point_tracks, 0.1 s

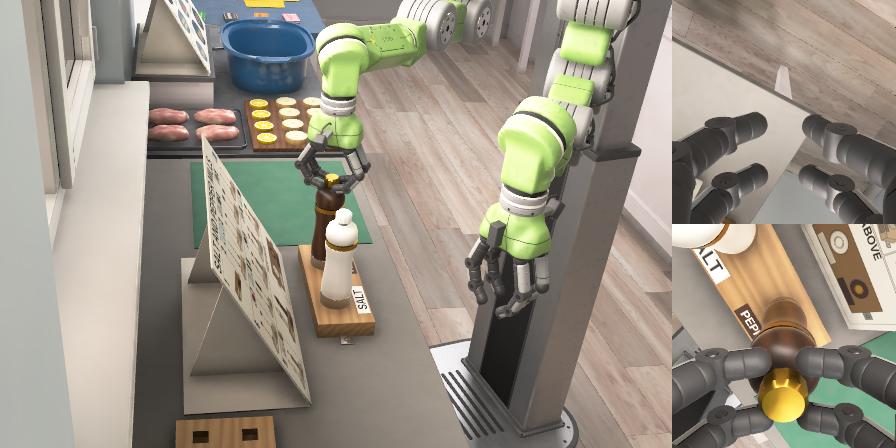R -9 -65 1459, -8 85 51, -95 -22 23, 13, tips 19 -14 131, 18 14 131, -18 15 131, -18 -14 131. L 231 104 1142, -7 85 52, 60 45 -66, 21, tips 18 18 147, 18 -18 147, -18 -18 146, -18 18 147. Base. Camera 887, 8 -85 -51
0: (335.3, 125.1, 1.397)
1: (338.7, 188.5, 1.455)
2: (321.5, 184.6, 1.463)
3: (0.019, -0.014, 0.131)
4: (0.018, 0.014, 0.131)
5: (-0.018, 0.015, 0.131)
6: (-0.018, -0.014, 0.131)
10: (516.3, 224.1, 1.081)
11: (511.1, 304.8, 1.129)
12: (489.6, 289.9, 1.156)
13: (0.018, 0.018, 0.147)
14: (0.018, -0.018, 0.147)
15: (-0.018, -0.018, 0.146)
16: (-0.018, 0.018, 0.147)
base: (0.000, 0.000, 0.000)

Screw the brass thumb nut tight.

0: (335.2, 125.1, 1.397)
1: (336.2, 187.9, 1.457)
2: (324.0, 185.2, 1.462)
3: (0.019, -0.009, 0.131)
4: (0.018, 0.009, 0.131)
5: (-0.018, 0.009, 0.131)
6: (-0.018, -0.009, 0.131)
10: (516.3, 224.1, 1.081)
11: (511.3, 304.8, 1.129)
12: (489.6, 289.8, 1.156)
14: (0.018, -0.019, 0.146)
15: (-0.018, -0.017, 0.146)
